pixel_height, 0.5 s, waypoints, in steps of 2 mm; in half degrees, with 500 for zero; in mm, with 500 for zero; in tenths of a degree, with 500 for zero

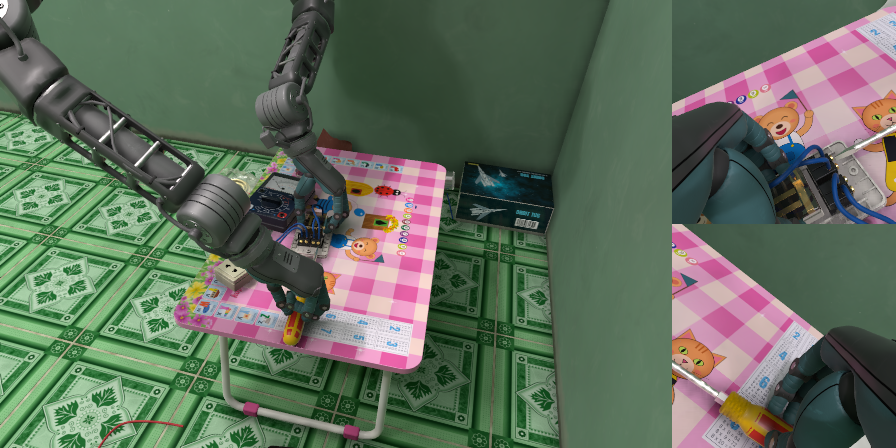R -42 597 557, -1 100 4, 99 1 -10, 13, tips 15 32 123, 23 59 125, 6 60 125, -10 41 60. L -23 604 786, -19 96 -18, -97 -16 20, 35, tips 15 -22 124, 21 -71 125, 4 -71 125, -12 -70 121. Base. Camera 924, 2 61 79, 100 -3 0

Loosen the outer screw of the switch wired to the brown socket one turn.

R295309163498500492514t500491501i500509500m500509500r500500501 L314223158500500501485t502463486i499520494m500507499r500505499 B500500500
